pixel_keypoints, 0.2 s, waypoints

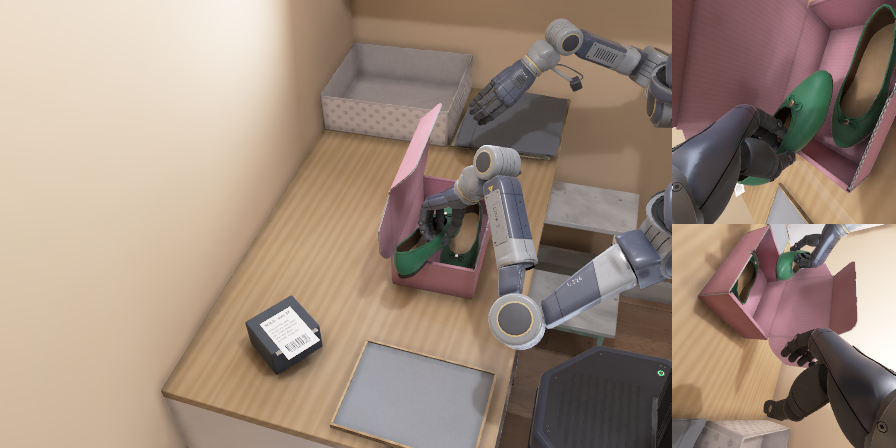R 371 -276 1679, -46 34 82, -56 61 -56, 67, tips 15 6 124, 21 88 126, 4 88 125, -13 89 122, -27 88 110. L 227 31 1475, -8 91 40, 64 35 -68, 0, tips 17 -40 124, 26 -53 124, 4 -53 125, -12 -53 122, -28 -53 109. Base. Camera 2009, -9 -72 -69

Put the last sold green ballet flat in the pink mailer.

R684293500659315501642345499t500500500i500500500m500500500r500500500l499503499 L611419527610499526602495525t500471485i494516492m500508496r500506497l500500500 B500500500
